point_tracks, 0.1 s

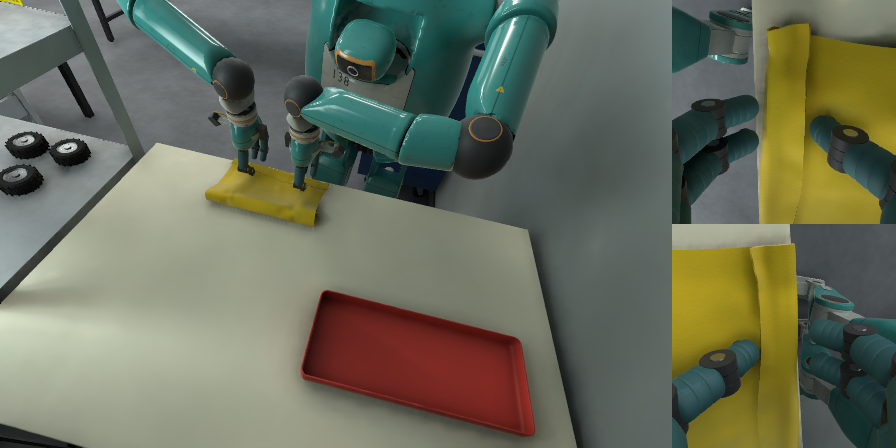R -198 -150 780, -7 46 89, 25 -85 46, 30, tips 0 -24 145, 12 23 146, -12 23 146. L -72 -111 767, -7 47 88, -25 84 -47, 30, tips 0 24 145, 12 -23 147, -12 -23 146. Base. Camera 552, 11 -63 -77
0: (244.8, 125.6, 0.674)
1: (250.0, 169.5, 0.769)
2: (257.6, 153.9, 0.792)
3: (0.000, -0.024, 0.145)
4: (0.012, 0.023, 0.146)
5: (-0.012, 0.023, 0.146)
10: (304.1, 142.0, 0.662)
11: (301.6, 185.1, 0.755)
12: (307.8, 168.8, 0.779)
13: (0.000, 0.024, 0.145)
14: (0.012, -0.023, 0.147)
15: (-0.012, -0.023, 0.146)
base: (0.000, 0.000, 0.000)

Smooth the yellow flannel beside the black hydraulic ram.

0: (247.4, 123.1, 0.682)
1: (252.3, 166.8, 0.777)
2: (259.8, 151.2, 0.800)
10: (306.0, 139.3, 0.671)
11: (303.4, 182.1, 0.765)
12: (309.6, 166.0, 0.789)
13: (0.000, 0.025, 0.145)
14: (0.012, -0.023, 0.146)
